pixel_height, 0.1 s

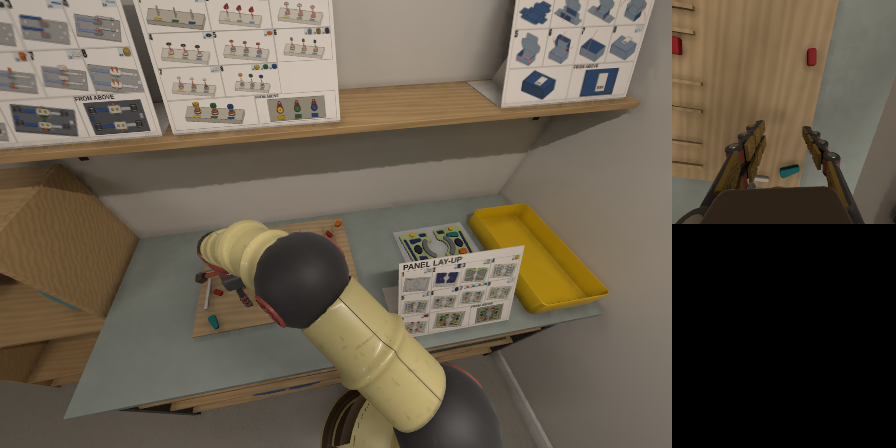R -299 783 343, 0 100 0, 37 0 -93, 60. Base. Camera 904, 0 77 64, 100 0 0

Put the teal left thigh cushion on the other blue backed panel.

R228298125500488500504 B500500500
